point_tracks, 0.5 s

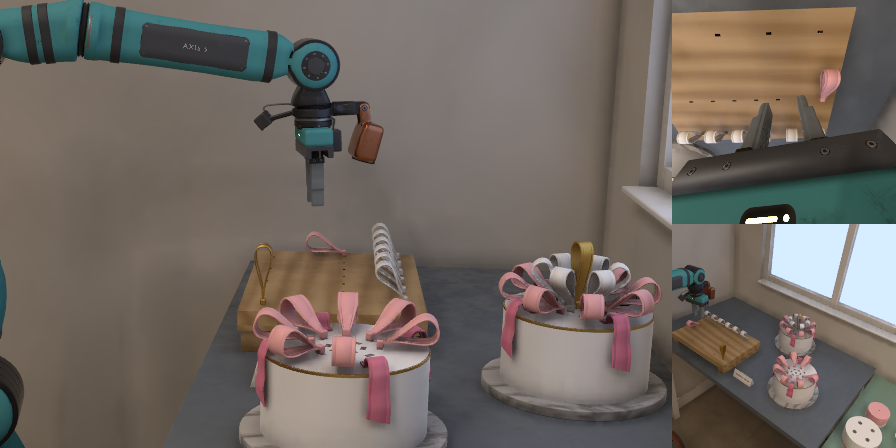R -35 -46 1902, 2 98 20, -19 -19 96, 33. Base. Camera 521, 3 -98 -20
0: (312.5, 125.4, 1.877)
1: (317.1, 198.5, 1.876)
2: (311.8, 193.1, 1.927)
base: (0.000, 0.000, 0.000)

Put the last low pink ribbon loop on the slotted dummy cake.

0: (310.0, 149.7, 1.971)
1: (312.0, 219.5, 1.969)
2: (313.0, 213.7, 2.021)
